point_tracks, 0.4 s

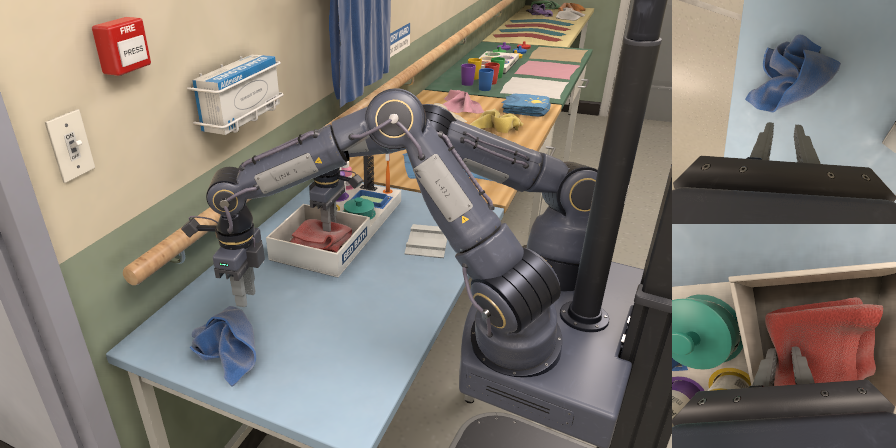R -17 0 1552, 5 86 51, -44 47 -76, 22. L -175 135 1133, 5 86 50, 29 -49 82, 28. Base. Camera 830, -4 -86 -50
0: (326.0, 182.2, 1.491)
1: (332.0, 219.3, 1.568)
2: (325.0, 226.7, 1.536)
10: (235.9, 240.4, 1.073)
11: (249.4, 286.1, 1.153)
12: (238.9, 300.9, 1.113)
base: (0.000, 0.000, 0.000)

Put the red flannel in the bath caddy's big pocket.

0: (325.3, 174.6, 1.482)
1: (331.3, 212.5, 1.558)
2: (324.2, 219.8, 1.526)
10: (235.8, 240.5, 1.073)
11: (249.3, 286.1, 1.153)
12: (238.9, 300.9, 1.113)
